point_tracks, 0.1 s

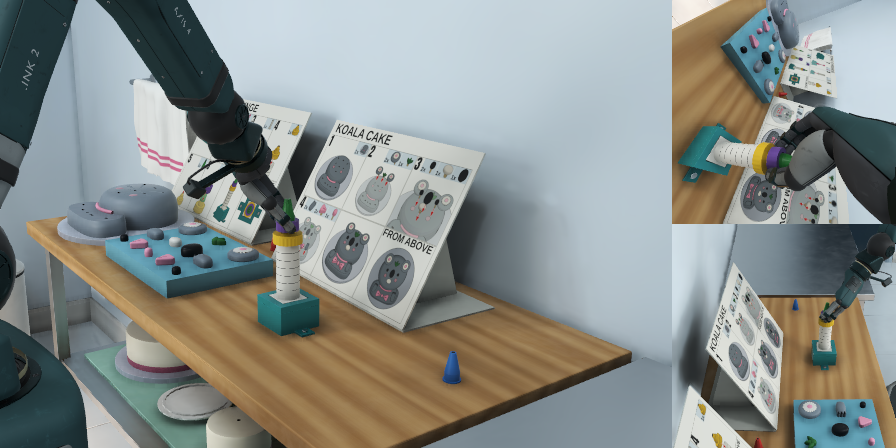R -78 -5 1210, 54 76 35, -23 -27 94, 29, tips 14 22 124, 21 66 126, 4 65 125. Base. Camera 1285, 1 -96 -27
0: (236.8, 157.2, 1.168)
1: (286.1, 224.3, 1.187)
2: (280.7, 215.8, 1.232)
3: (0.014, 0.022, 0.124)
4: (0.021, 0.066, 0.126)
5: (0.004, 0.065, 0.125)
base: (0.000, 0.000, 0.000)

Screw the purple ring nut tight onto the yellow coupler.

0: (252.4, 147.3, 1.178)
1: (284.0, 222.8, 1.194)
2: (284.3, 216.9, 1.226)
3: (0.016, 0.033, 0.122)
4: (0.020, 0.057, 0.123)
5: (0.004, 0.062, 0.124)
